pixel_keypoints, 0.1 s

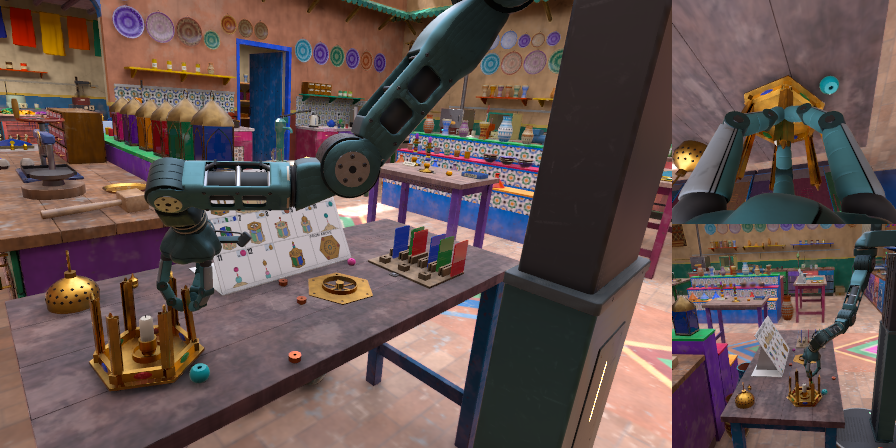R -263 142 724, -12 95 30, -11 28 -95, 4, tips 0 -7 150, 8 4 150, -13 7 152. Base. Camera 466, 6 -96 -29

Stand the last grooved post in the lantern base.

R358534507363618517353634496t500521486i475485480m531483477 B500500500
